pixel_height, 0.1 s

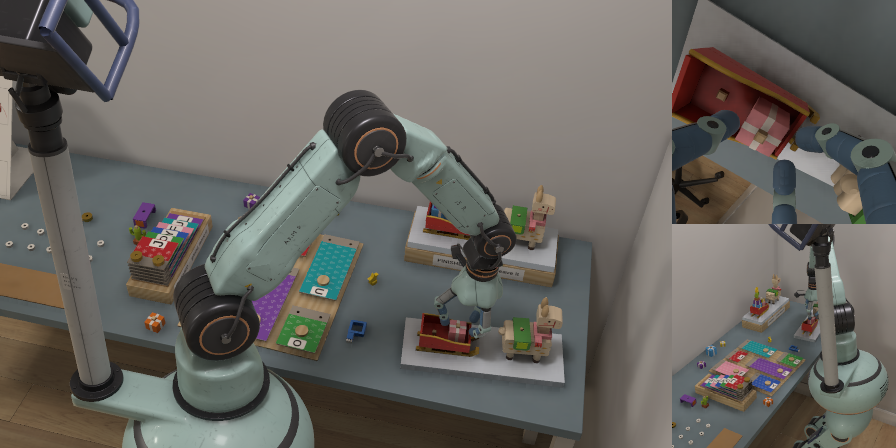R 253 1261 1018, -5 100 -1, 99 4 -15, 39, tips 0 -45 146, 16 9 147, -16 10 146. Base. Camera 1354, 0 70 72, 100 1 0

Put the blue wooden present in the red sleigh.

R460306119501485500501t500499500i500500500m500500500 B500500500
